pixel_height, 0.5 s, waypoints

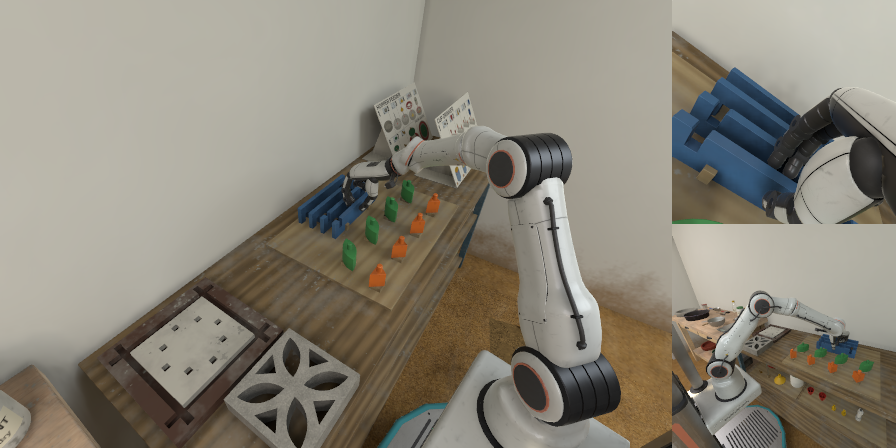R 75 658 934, -15 98 11, -82 -19 54, 24, tips 21 44 176, 34 89 178, 9 89 178, -14 57 94, -30 55 85. Base. Camera 736, 0 63 78, 100 -1 0

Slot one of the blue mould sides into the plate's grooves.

R356202078500500500484t500508500i500492500m500490500l500500500
